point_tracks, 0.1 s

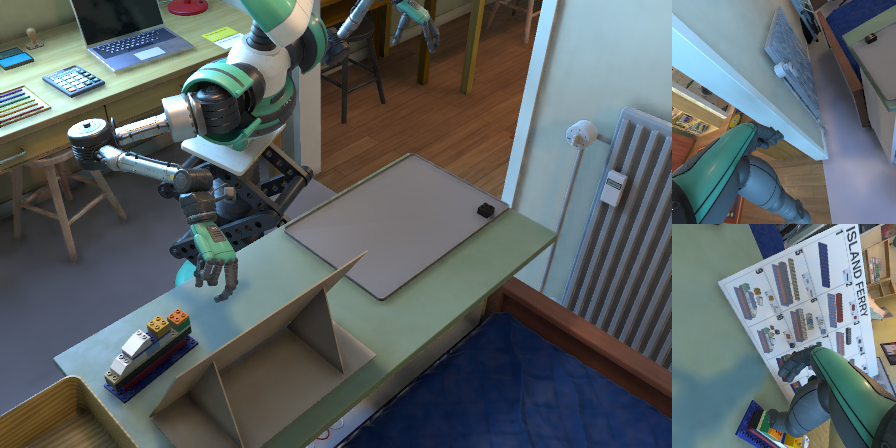R -255 132 1403, -30 91 30, 78 41 -47, 46, tips 15 16 124, 23 77 125, 7 77 125, -10 40 66, -22 39 59. L 234 -538 2067, -1 77 64, -92 -25 29, 96, tips 15 12 123, 21 -106 124, 4 -106 125, -13 -107 122, -28 -104 102. Base. Camera 1115, 1 -77 -64
0: (224.7, 234.5, 1.368)
1: (198.5, 280.2, 1.418)
2: (221.2, 295.0, 1.387)
3: (0.015, 0.016, 0.124)
4: (0.023, 0.077, 0.125)
5: (0.007, 0.077, 0.125)
6: (-0.010, 0.040, 0.066)
7: (-0.022, 0.039, 0.059)
10: (416.4, 5.2, 1.990)
11: (394.6, 40.6, 2.083)
12: (431.5, 47.5, 2.050)
13: (0.015, 0.012, 0.123)
14: (0.021, -0.106, 0.124)
15: (0.004, -0.106, 0.125)
16: (-0.013, -0.107, 0.122)
17: (-0.028, -0.104, 0.102)
base: (0.000, 0.000, 0.000)

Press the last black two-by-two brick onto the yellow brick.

0: (248.5, 226.6, 1.388)
1: (223.0, 271.4, 1.443)
2: (245.6, 286.0, 1.412)
5: (0.007, 0.078, 0.125)
7: (-0.021, 0.039, 0.059)
